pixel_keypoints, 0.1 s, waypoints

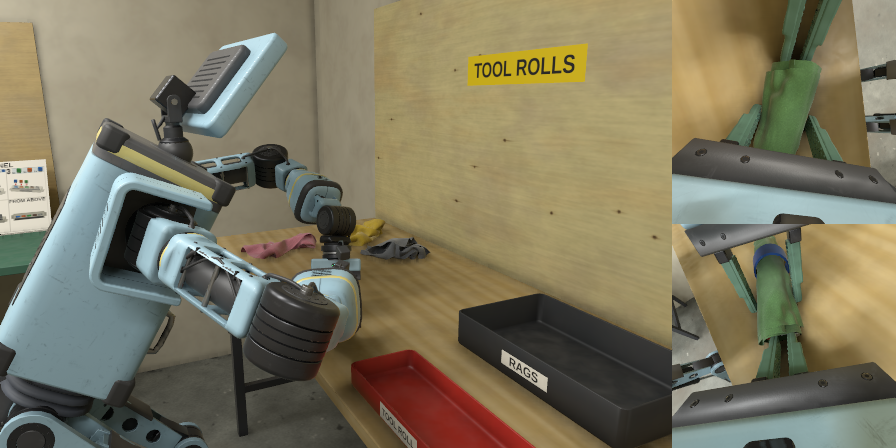R 0 218 1139, 7 44 89, 100 -1 -7, 11. L 1 200 1218, 0 100 -8, -100 1 5, 62. Base. Camera 501, -2 -97 -24

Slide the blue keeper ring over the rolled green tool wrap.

R495626501494651500505651501 L499551502483630500516629501 B500500500
